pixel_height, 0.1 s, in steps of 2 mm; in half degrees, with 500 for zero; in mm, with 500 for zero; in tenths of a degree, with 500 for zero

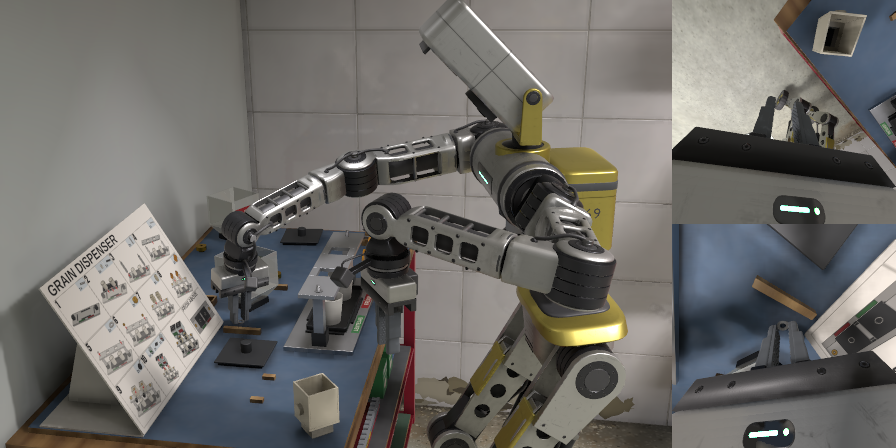R -226 814 1650, -10 98 15, -84 0 -55, 14. L 64 653 1220, 0 100 0, -34 0 94, 24. Base. Camera 1628, -1 35 94, 100 3 0

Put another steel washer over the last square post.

R238297426500500500497 L387340488 B500500500
